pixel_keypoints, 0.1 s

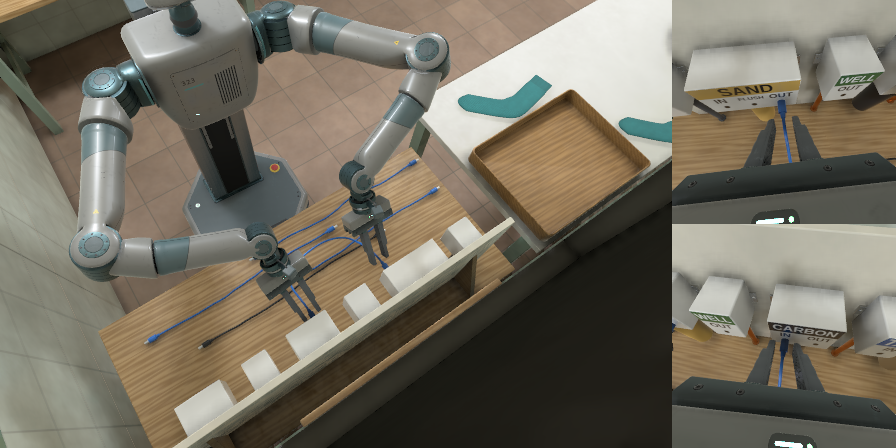R -70 228 1182, 41 74 54, -81 57 -17, 32. L 119 90 1260, 26 80 54, -82 48 -31, 32. Base. Camera 1396, 3 -39 -92

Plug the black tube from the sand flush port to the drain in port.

R447574489476612490459630490 L530486490533545491547530491 B500500500
